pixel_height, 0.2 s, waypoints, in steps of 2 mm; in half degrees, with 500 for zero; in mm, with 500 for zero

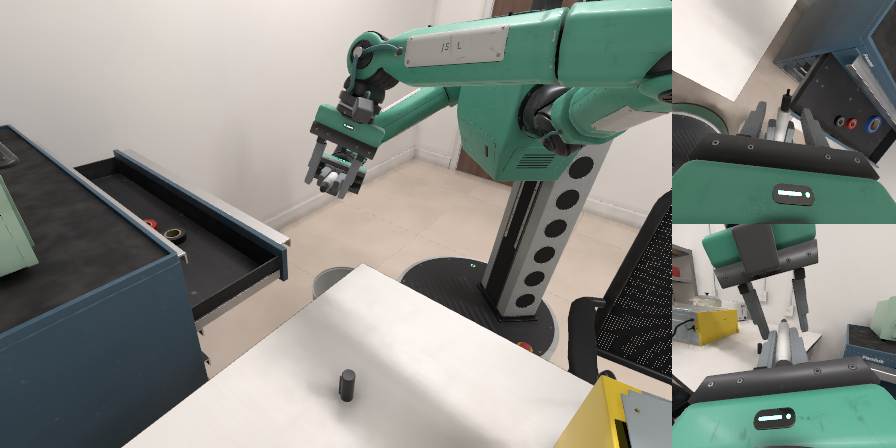R -2 295 606, -17 -22 -96, -94 -25 22, 17. L -6 284 578, -34 93 -15, -92 -30 24, 52. Camera 1218, 2 53 84, 100 -4 0

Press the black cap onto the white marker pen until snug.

R328181462500500500483 L332174477498502500500
